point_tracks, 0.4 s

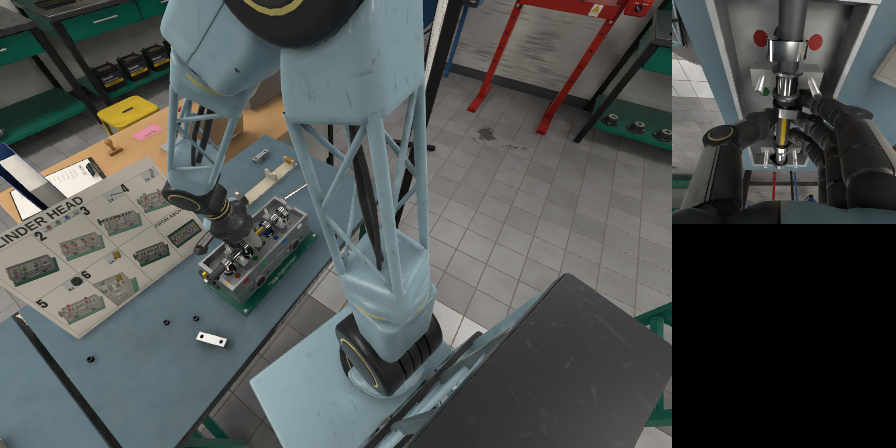R -238 45 781, 11 43 90, -83 -46 32, 15, tips 0 -20 175, 30 22 178, 0 18 178, -30 17 177. Base. Camera 779, 0 -61 -79
0: (228.6, 220.0, 0.673)
1: (252.5, 242.4, 0.775)
2: (243.3, 236.3, 0.786)
3: (0.000, -0.020, 0.175)
4: (0.030, 0.022, 0.178)
5: (0.000, 0.018, 0.178)
6: (-0.030, 0.017, 0.177)
base: (0.000, 0.000, 0.000)

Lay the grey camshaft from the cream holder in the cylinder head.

0: (229.2, 221.2, 0.677)
1: (250.7, 242.3, 0.781)
2: (245.4, 238.8, 0.787)
3: (0.000, 0.003, 0.165)
4: (0.030, 0.008, 0.173)
5: (0.000, 0.004, 0.173)
6: (-0.030, 0.007, 0.174)
